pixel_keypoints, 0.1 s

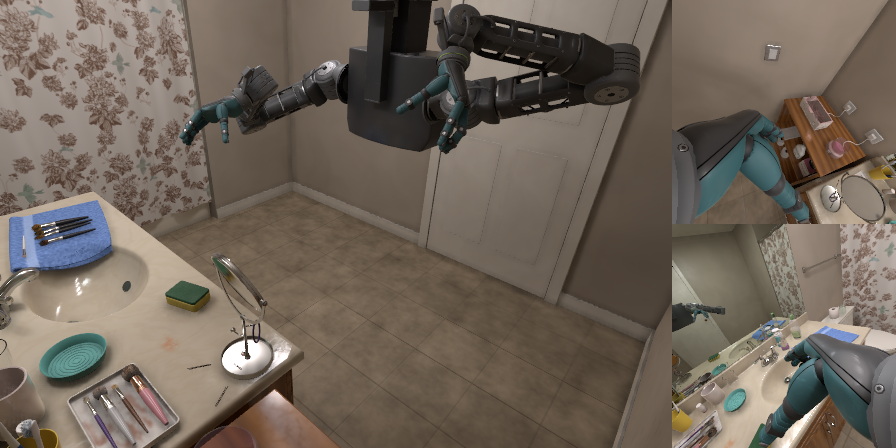R -341 -225 1041, -16 92 -36, -98 -10 18, 96, tips 15 -12 123, 21 106 124, 4 106 125, -13 107 122. L 167 -191 773, -70 70 12, -58 -66 47, 96, tips 15 12 123, 21 -106 124, 4 -106 125, -13 -107 122. Base. Camera 690, 2 -87 -48

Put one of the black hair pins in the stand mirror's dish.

R381315500 L630282499 B499521464
